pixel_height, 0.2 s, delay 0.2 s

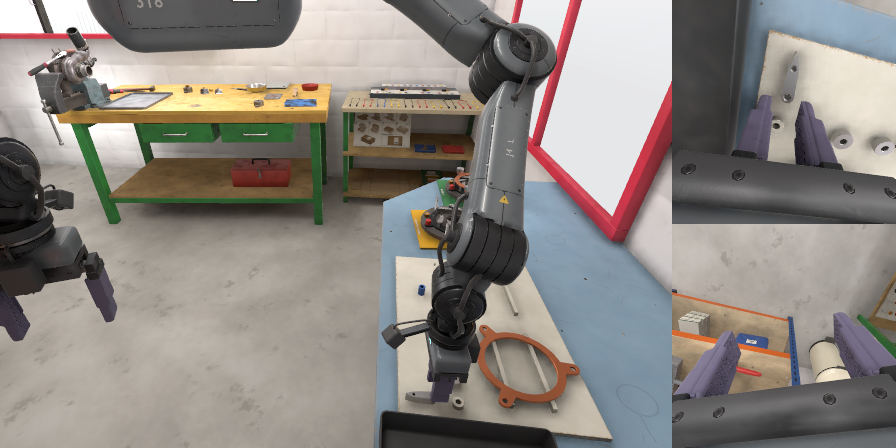R -362 354 352, 0 100 0, 95 0 30, 94. L 167 555 390, 0 100 0, 7 0 100, 26. Base. Camera 613, -1 52 86, 100 1 0

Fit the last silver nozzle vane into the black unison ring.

R064316259500500500500 L437384057500500500500 B500500500
